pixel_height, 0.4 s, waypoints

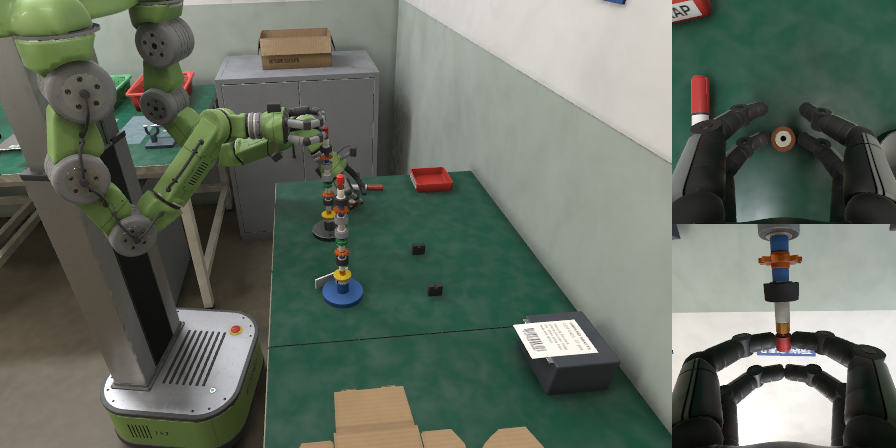R -29 379 995, 100 1 1, -1 -1 100, 11, tips 18 -14 131, 18 13 131, -18 7 130, -18 -7 130. L 43 652 1127, 57 81 -14, -24 0 -97, 31, tips 18 23 147, 18 -24 146, -18 -24 146, -18 24 146. Base. Camera 678, -1 55 84, 100 2 0

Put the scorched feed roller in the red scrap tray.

R313128295500500503519t500491500i500509500m500515501r500485501 L355197027500500500491t500494499i500506499m500505499r500494499 B500500500
